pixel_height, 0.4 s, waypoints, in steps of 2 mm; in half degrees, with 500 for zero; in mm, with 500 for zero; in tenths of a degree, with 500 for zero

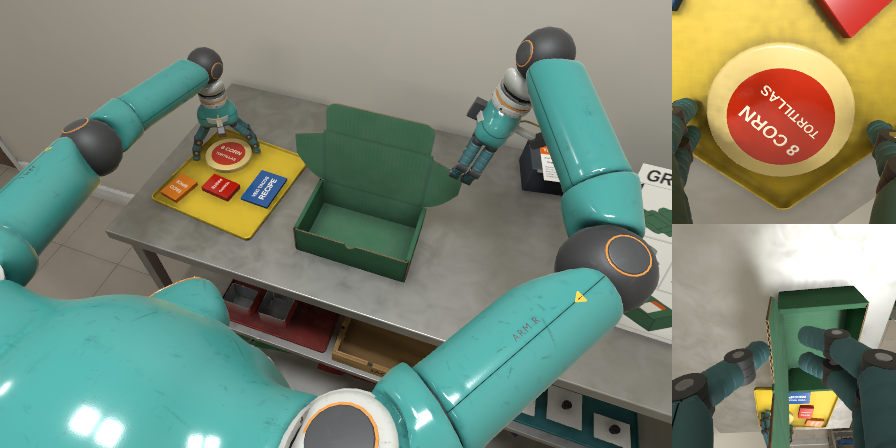R 228 550 563, -22 97 10, -38 1 -93, 21, tips 0 -20 146, 12 19 146, -12 19 147. L -269 747 818, 0 100 1, -97 0 -25, 126, tips 0 74 145, 12 -73 146, -12 -74 146. Base. Camera 1633, 0 79 62, 100 0 0

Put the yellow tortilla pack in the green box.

R463166541500500500501t500500500i500500500m500500500 L226152439500500500493t500494500i500507500m500506500 B500500500
